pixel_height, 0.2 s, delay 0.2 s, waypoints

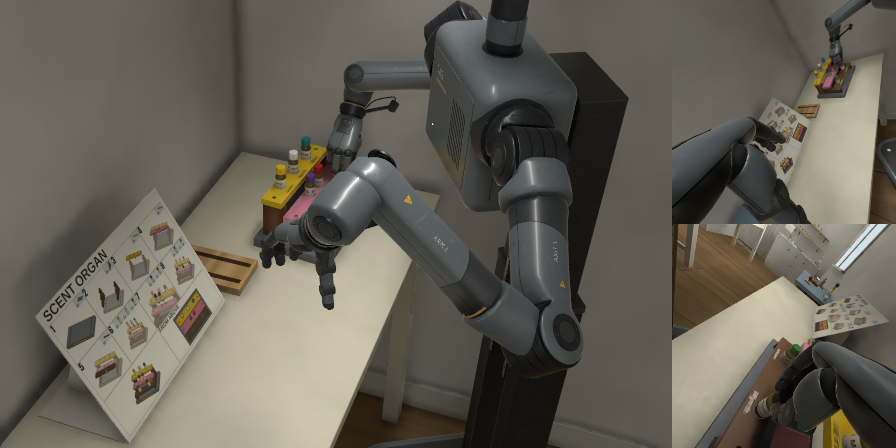R 72 1182 1816, -1 100 0, -39 0 -92, 13, tips 17 31 123, 25 61 124, 6 60 125, -14 43 56. L -8 854 1025, -1 100 0, 53 1 -85, 96, tips 17 13 122, 29 -106 123, 6 -107 125, -18 -107 121. Base. Camera 1308, 2 59 81, 100 -4 0

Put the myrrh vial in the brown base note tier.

R345174120499501499487t501510497i500495498m500494497r500499500 L306276453499499500500 B500500500
